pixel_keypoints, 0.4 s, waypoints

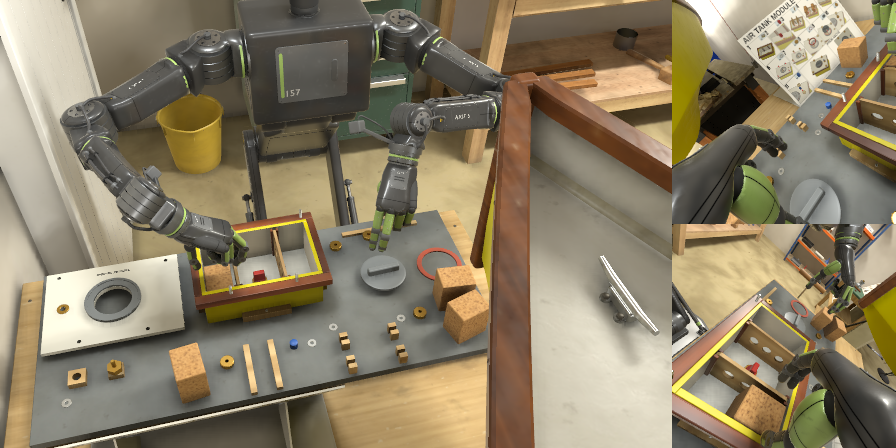R -232 71 1271, -1 71 70, 97 -17 19, 59, tips 15 10 125, 24 83 125, 6 83 125, -10 41 66, -21 39 59. L 89 8 1315, -13 72 68, 15 -67 73, 87, tips 15 4 124, 24 -97 126, 6 -97 125, -10 -40 66, -21 -39 59. Base. Camera 1095, 1 -71 -70

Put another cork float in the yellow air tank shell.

R372487500358560499401548500t500500500i500500500m500500500l501500499 L576441507552488500575539504t500500500i500500500m500500500r500500500l500500500 B500500500
